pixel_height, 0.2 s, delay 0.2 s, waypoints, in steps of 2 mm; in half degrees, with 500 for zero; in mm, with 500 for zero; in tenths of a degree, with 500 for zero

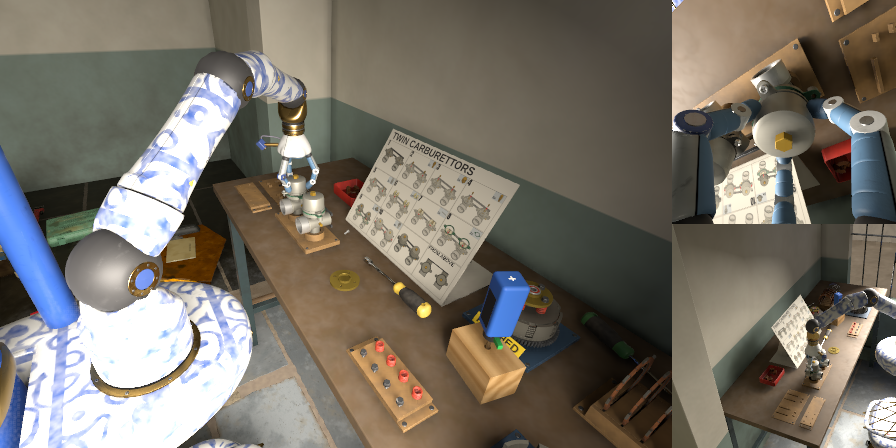R -108 445 949, 0 100 0, 53 0 85, 50, tips 0 -33 145, 28 16 146, -29 17 146. Base. Camera 1410, 1 52 85, 100 -2 0

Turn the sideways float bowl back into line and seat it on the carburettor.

R294173497500494500485t500527488i466480480m534479480 B500500500
